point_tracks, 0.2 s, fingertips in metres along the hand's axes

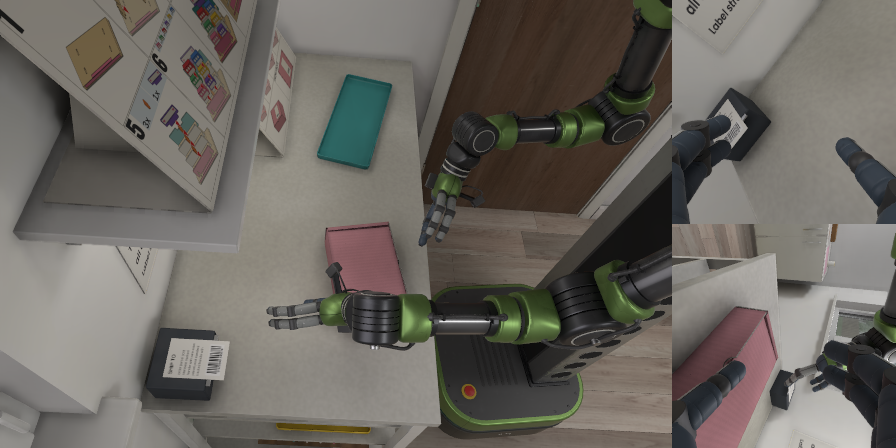R 198 26 1044, -38 90 -22, 11 -19 -98, 66, tips 0 -42 145, 12 42 146, -12 41 147. L -82 166 947, -82 12 56, 56 -9 83, 90, tips 0 54 146, 12 -53 147, -12 -53 147. Base. Camera 1823, 7 -55 -83
0: (446.5, 185.4, 1.070)
1: (422.3, 238.5, 1.086)
2: (434.1, 231.8, 1.002)
3 thumb: (0.000, -0.042, 0.145)
4 index: (0.012, 0.042, 0.146)
5 middle: (-0.012, 0.041, 0.147)
10: (344.2, 307.7, 0.880)
11: (309.7, 302.7, 0.993)
12: (273.9, 316.1, 0.902)
13 thumb: (0.000, 0.054, 0.146)
14 index: (0.012, -0.053, 0.147)
15 middle: (-0.012, -0.053, 0.147)
base: (0.000, 0.000, 0.000)

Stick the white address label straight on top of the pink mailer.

0: (446.5, 185.4, 1.070)
1: (422.4, 238.4, 1.086)
2: (434.2, 231.8, 1.002)
5 middle: (-0.012, 0.041, 0.146)
10: (336.0, 320.6, 0.868)
11: (295.8, 317.0, 0.973)
12: (262.2, 321.6, 0.876)
